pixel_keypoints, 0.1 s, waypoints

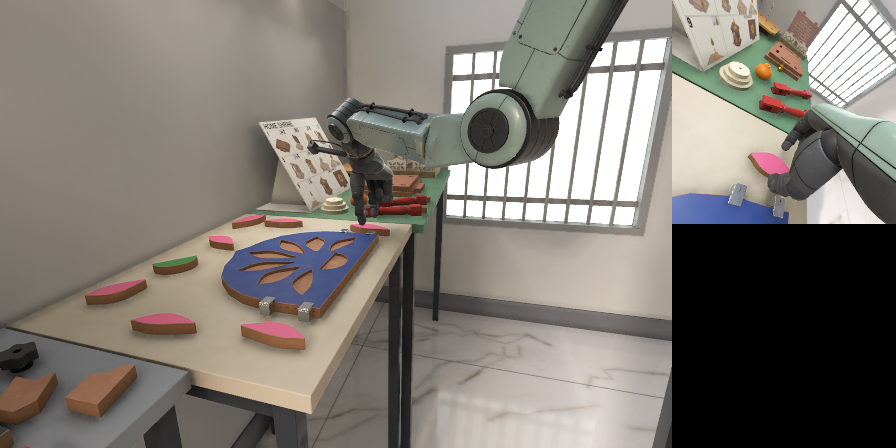R 80 -23 966, 4 96 29, 50 -27 82, 28, tips 20 23 149, 20 89 150, 8 52 89, -13 48 80. Base. Camera 302, -4 -96 -28

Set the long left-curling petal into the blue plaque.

R530427509527502512534495505t500500500i500500500m500500500r500500500
